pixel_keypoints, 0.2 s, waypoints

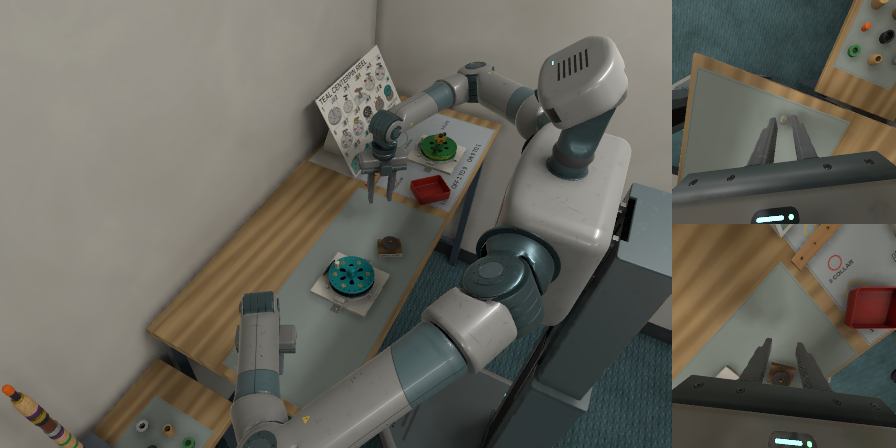R 133 -81 1484, 0 68 73, 99 -11 10, 45. L -153 348 1186, 1 68 74, -100 0 1, 26. Base. Camera 1139, -1 -68 -73

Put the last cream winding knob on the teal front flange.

R545413500532460500553457500 L432682509428717509447718509 B500500500
